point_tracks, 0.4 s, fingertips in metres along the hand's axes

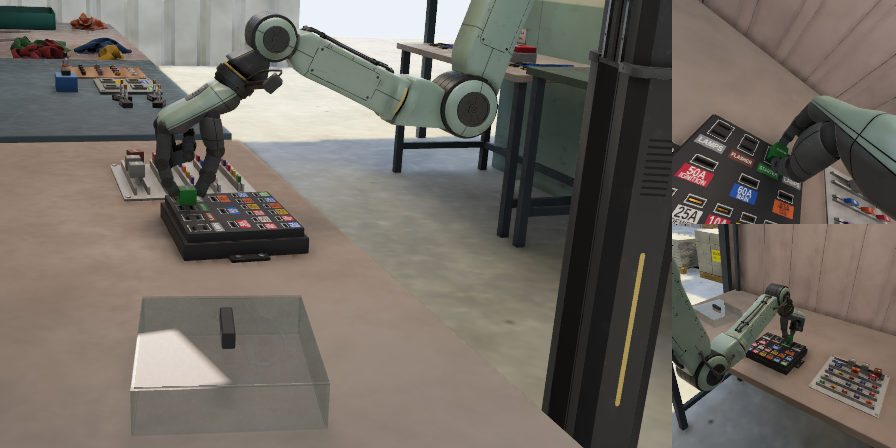R -230 -59 1323, -8 95 29, -97 0 -26, 10, tips 20 35 149, 22 75 150, 8 54 76, -14 52 67. Base. Camera 1269, 6 -95 -29
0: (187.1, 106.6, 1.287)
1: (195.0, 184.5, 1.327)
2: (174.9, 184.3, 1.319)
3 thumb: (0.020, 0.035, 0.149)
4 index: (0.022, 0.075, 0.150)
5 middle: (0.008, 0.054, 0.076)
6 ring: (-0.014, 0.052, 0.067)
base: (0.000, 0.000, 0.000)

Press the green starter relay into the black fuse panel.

0: (187.5, 113.0, 1.291)
1: (192.3, 190.4, 1.329)
2: (179.2, 190.4, 1.324)
3 thumb: (0.023, 0.058, 0.141)
4 index: (0.025, 0.052, 0.142)
